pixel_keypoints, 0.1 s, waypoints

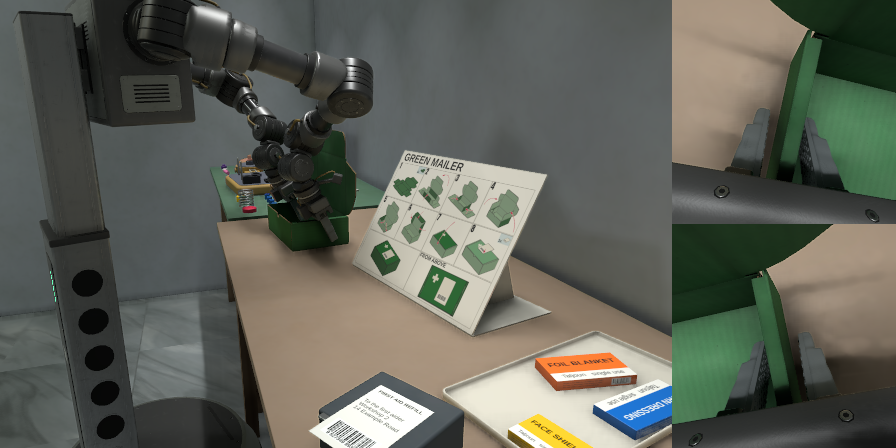R -15 29 1375, 42 83 38, 37 23 -90, 26. L -112 -27 1588, 42 82 39, 37 23 -90, 26. Base. Camera 1200, -2 -96 -26

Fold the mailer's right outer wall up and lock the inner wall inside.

R473420485482481482489487481 L445403487458461484454456484 B500500500
